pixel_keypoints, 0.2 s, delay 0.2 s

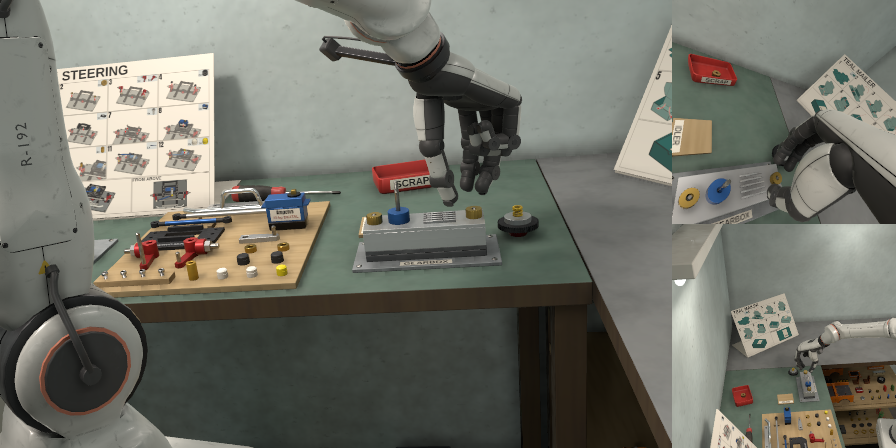R 170 -53 973, 14 93 35, 71 -34 62, 32, tips 22 39 176, 34 92 178, 9 93 178, -14 58 89, -30 55 83. Base. Camera 400, -11 -93 -34

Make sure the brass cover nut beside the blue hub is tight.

R588295500591436497600419505t500501500i499500500m500499500r500499504l500500502 B500500500
